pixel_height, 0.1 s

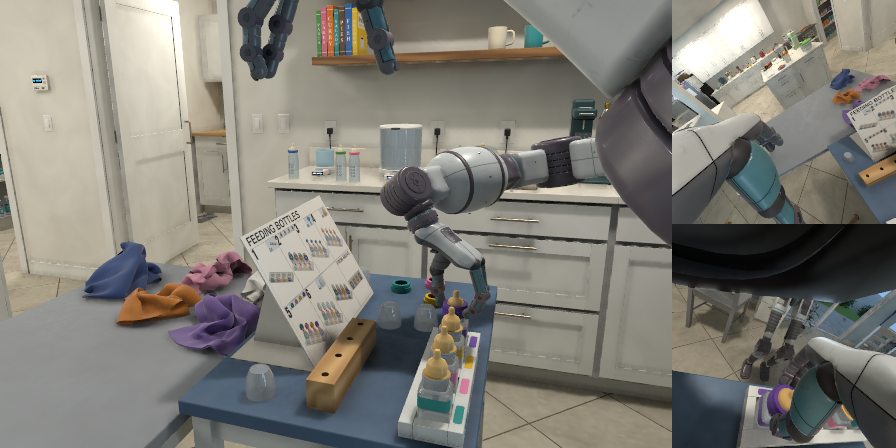R 239 425 980, 0 100 1, 75 1 -66, 47, tips 21 22 153, 30 89 155, 6 89 155. L -13 -32 601, 0 100 0, 96 0 -29, 119, tips 22 14 152, 30 -130 154, 6 -130 154. Base. Camera 535, 0 25 97, 100 2 0

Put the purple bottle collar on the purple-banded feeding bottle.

R457303109499552501485t503524495i499485496m500494499 L323059568500500500500 B500500500
